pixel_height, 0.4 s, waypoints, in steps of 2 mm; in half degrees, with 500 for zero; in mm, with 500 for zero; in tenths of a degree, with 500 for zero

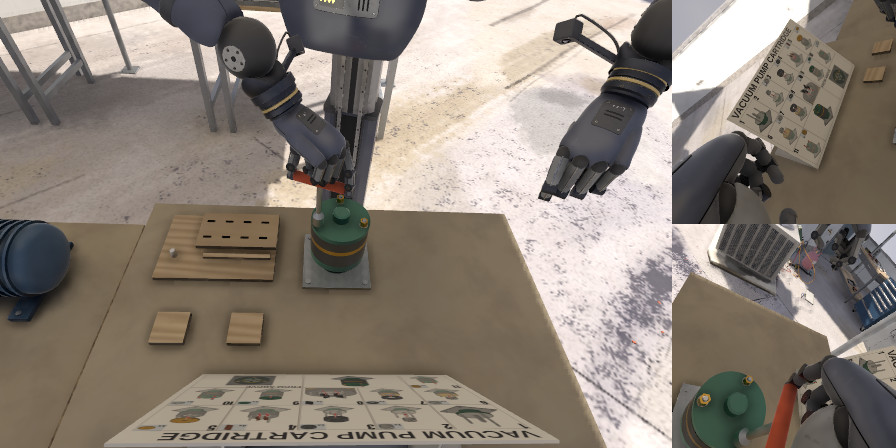R 1 406 448, -1 100 -1, 93 0 -37, 60, tips 15 -5 124, 16 96 126, 6 45 63, -10 43 56, -22 42 51. L 325 340 381, -1 100 -1, 62 1 78, 15, tips 17 -26 106, 17 -68 108, 7 -44 74, -10 -40 66, -21 -39 59. Base. Camera 1490, 5 75 66, 100 -6 0

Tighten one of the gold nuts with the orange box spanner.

R320181542500542501474t505518502i498484501m500500500r500500500l501499501 L548189575500500500501t500501501i500500500m500500500r500501500l500500500 B500500500
